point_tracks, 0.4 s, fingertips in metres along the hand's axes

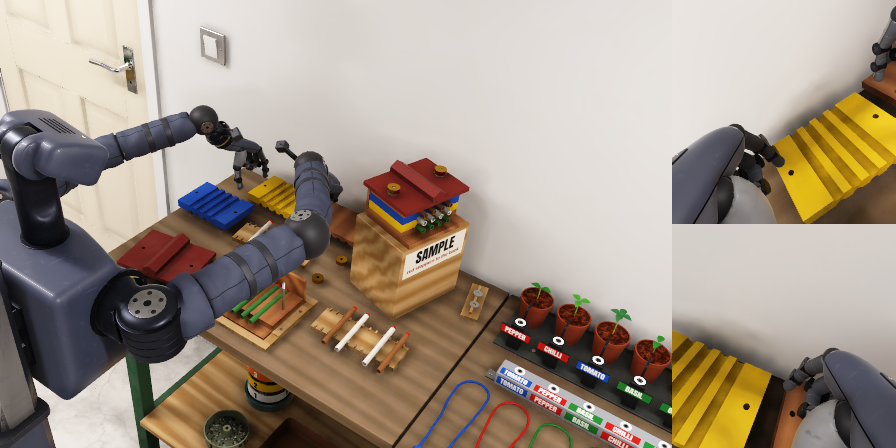R -58 -57 1848, -28 65 71, 63 -43 65, 47, tips 15 4 124, 15 89 125, 7 44 74, -10 40 66, -22 39 60. L -221 -120 1910, 11 88 45, -70 39 -60, 47, tips 15 -4 125, 15 -89 126, 6 -43 74, -10 -40 66, -21 -39 59. Base. Camera 1153, 7 -79 -61
0: (324.8, 167.8, 1.764)
1: (303.6, 206.3, 1.826)
2: (320.7, 195.5, 1.870)
3 thumb: (0.015, 0.004, 0.124)
4 index: (0.015, 0.089, 0.125)
5 middle: (0.007, 0.044, 0.074)
6 ring: (-0.010, 0.040, 0.066)
7 little: (-0.022, 0.039, 0.060)
10: (244.3, 135.1, 1.855)
11: (242.1, 182.2, 1.890)
12: (261.4, 173.2, 1.930)
13 thumb: (0.015, -0.004, 0.125)
14 index: (0.015, -0.089, 0.126)
15 middle: (0.006, -0.043, 0.074)
16 ring: (-0.010, -0.040, 0.066)
17 little: (-0.021, -0.039, 0.059)
base: (0.000, 0.000, 0.000)

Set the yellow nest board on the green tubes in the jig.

0: (326.1, 168.4, 1.776)
1: (305.2, 206.1, 1.841)
2: (322.2, 195.3, 1.883)
7 little: (-0.021, 0.039, 0.060)
10: (246.0, 130.6, 1.893)
11: (248.1, 177.0, 1.926)
12: (263.6, 166.5, 1.972)
17 little: (-0.021, -0.040, 0.059)
base: (0.000, 0.000, -0.001)
